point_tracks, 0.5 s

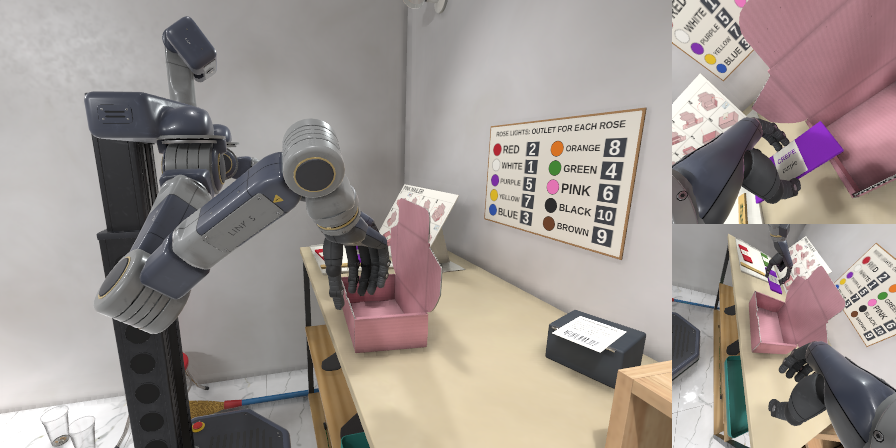R 19 106 523, 2 98 21, 47 -19 86, 42, tips 15 18 124, 21 75 126, 4 75 126, -12 76 121, -27 77 109. L 72 74 974, 2 98 21, -99 4 -12, 50, tips 15 -14 124, 24 -79 125, 7 -79 126, -10 -43 56, -22 -42 51. Base. Camera 414, -2 -98 -21
0: (345.8, 215.0, 0.499)
1: (337.7, 299.0, 0.497)
2: (355.3, 284.3, 0.550)
3: (0.015, 0.018, 0.124)
4: (0.021, 0.075, 0.126)
5: (0.004, 0.075, 0.126)
6: (-0.012, 0.076, 0.121)
7: (-0.027, 0.077, 0.109)
10: (360.0, 207.6, 0.949)
11: (348.1, 249.4, 0.970)
12: (372.0, 248.2, 0.978)
13: (0.015, -0.014, 0.124)
14: (0.024, -0.079, 0.125)
15: (0.007, -0.079, 0.126)
16: (-0.010, -0.043, 0.056)
17: (-0.022, -0.042, 0.051)
base: (0.000, 0.000, 0.000)

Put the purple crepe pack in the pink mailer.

0: (345.7, 215.2, 0.499)
1: (337.7, 299.1, 0.497)
2: (355.2, 284.5, 0.550)
3: (0.015, 0.019, 0.125)
4: (0.021, 0.076, 0.126)
10: (373.3, 222.4, 0.814)
11: (362.4, 270.3, 0.837)
12: (384.1, 269.0, 0.842)
13: (0.016, -0.029, 0.122)
14: (0.023, -0.071, 0.125)
15: (0.006, -0.071, 0.124)
16: (-0.011, -0.043, 0.056)
